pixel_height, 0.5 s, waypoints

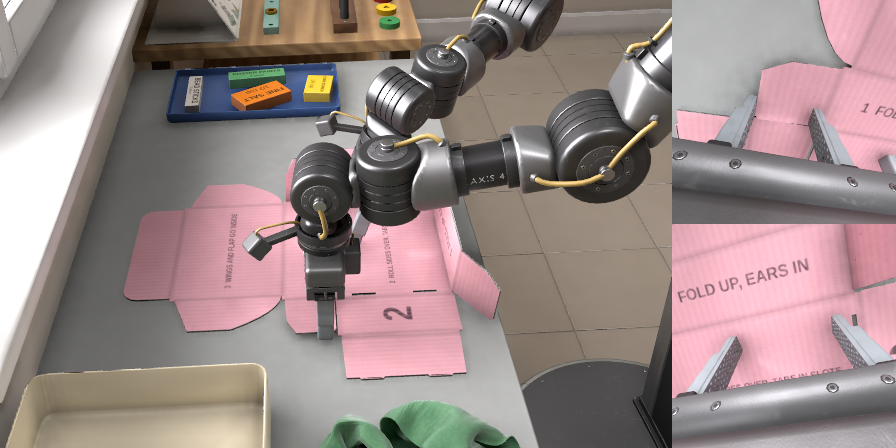R 4 758 1085, -34 94 -1, -4 0 100, 99. L -34 759 874, -2 100 5, -4 -5 100, 58. Base. Camera 775, -1 58 82, 100 3 0

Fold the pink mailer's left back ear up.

R352225003502499498501 L323273056500501500499 B500500500
